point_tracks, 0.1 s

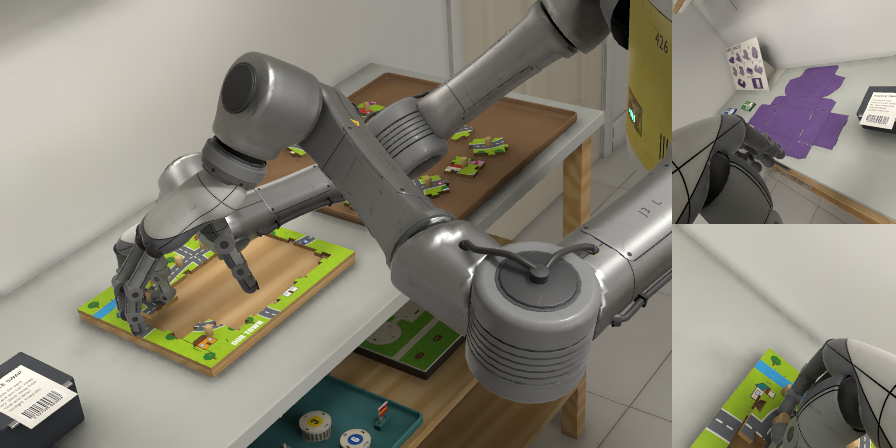R -271 106 1643, 9 84 53, -83 -23 50, 0, tips 18 39 123, 19 63 125, 7 47 74, -11 45 66. L -151 74 1169, 10 85 52, 93 -27 25, 104, tips 9 10 133, 25 -112 135, 6 -113 135, -11 -113 131. Base. Camera 1764, -10 -85 -52
0: (135.4, 226.5, 1.580)
1: (155.5, 297.1, 1.638)
2: (145.2, 293.5, 1.648)
3: (0.018, 0.039, 0.123)
4: (0.019, 0.063, 0.125)
5: (0.007, 0.047, 0.074)
6: (-0.011, 0.045, 0.066)
10: (169.7, 194.6, 1.106)
11: (246.8, 277.2, 1.184)
12: (132.5, 310.5, 1.153)
13: (0.009, 0.010, 0.133)
14: (0.025, -0.112, 0.135)
15: (0.006, -0.113, 0.135)
16: (-0.011, -0.113, 0.131)
base: (0.000, 0.000, 0.000)

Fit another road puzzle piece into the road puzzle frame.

0: (137.4, 231.8, 1.585)
1: (156.7, 302.2, 1.643)
2: (146.5, 298.6, 1.653)
3: (0.019, 0.043, 0.122)
4: (0.019, 0.058, 0.122)
5: (0.007, 0.047, 0.075)
6: (-0.011, 0.044, 0.066)
10: (170.0, 193.9, 1.107)
11: (247.1, 276.6, 1.184)
12: (132.9, 309.8, 1.154)
